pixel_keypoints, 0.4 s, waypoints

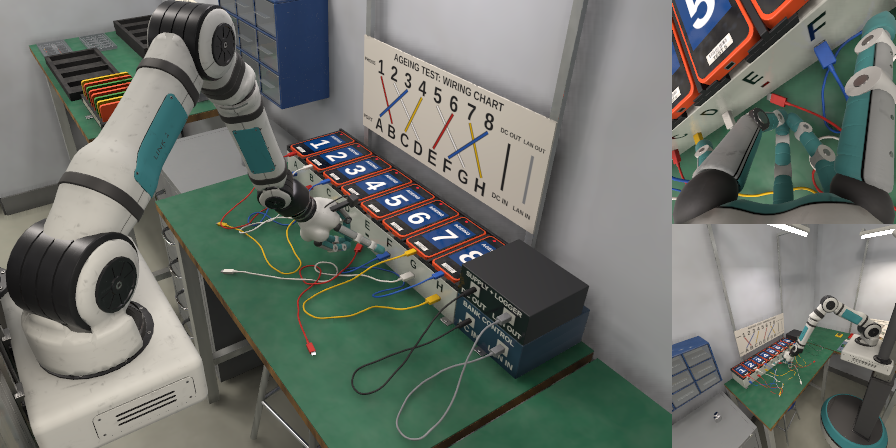R 21 36 1381, 56 43 71, -63 77 3, 0, tips 0 -6 146, 107 -35 135, 7 5 148, -6 5 150, -106 -34 136. Base. Camera 861, -1 -82 -57

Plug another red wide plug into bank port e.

R481494499516518500508532500t500495500i506498495m500504498r499504496l494499495 B500500500
